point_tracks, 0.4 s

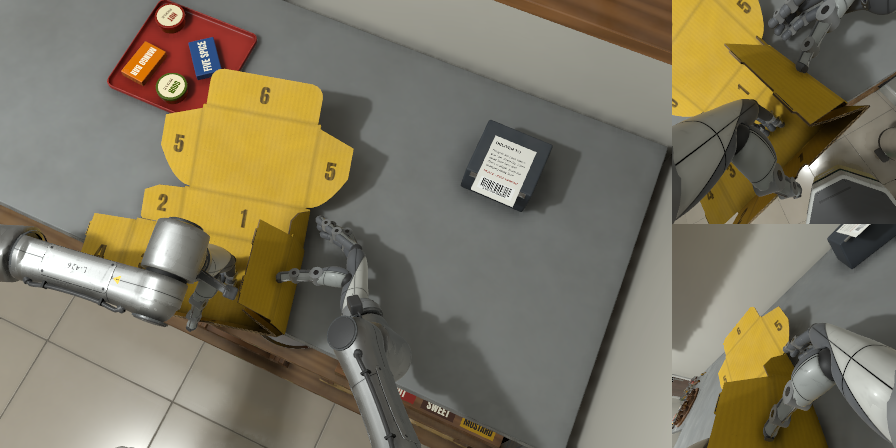R -52 39 1251, -85 -36 39, 53 -64 56, 104, tips 8 -14 131, 24 111 135, 7 112 135, -11 113 131. L -207 132 1244, -20 75 63, -34 55 -76, 98, tips 11 -2 134, 25 -113 135, 4 -118 133, -11 -113 131. Base. Camera 1253, -1 -37 -93
0: (366.4, 274.7, 1.204)
1: (282.3, 272.1, 1.216)
2: (323.5, 223.1, 1.286)
3: (0.008, -0.014, 0.131)
4: (0.024, 0.111, 0.135)
5: (0.007, 0.112, 0.135)
6: (-0.011, 0.113, 0.131)
10: (216.6, 250.9, 1.167)
11: (191.4, 327.2, 1.199)
12: (225.2, 281.8, 1.288)
13: (0.011, -0.002, 0.134)
14: (0.025, -0.113, 0.135)
15: (0.004, -0.118, 0.133)
16: (-0.011, -0.113, 0.131)
base: (0.000, 0.000, 0.000)

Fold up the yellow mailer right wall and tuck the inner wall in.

0: (364.6, 275.0, 1.209)
1: (283.5, 267.9, 1.227)
2: (321.8, 224.5, 1.288)
3: (0.011, 0.008, 0.137)
5: (0.006, 0.112, 0.135)
10: (219.3, 252.2, 1.184)
11: (191.6, 329.3, 1.207)
12: (226.2, 286.4, 1.302)
13: (0.011, -0.008, 0.134)
14: (0.026, -0.114, 0.135)
15: (0.009, -0.137, 0.129)
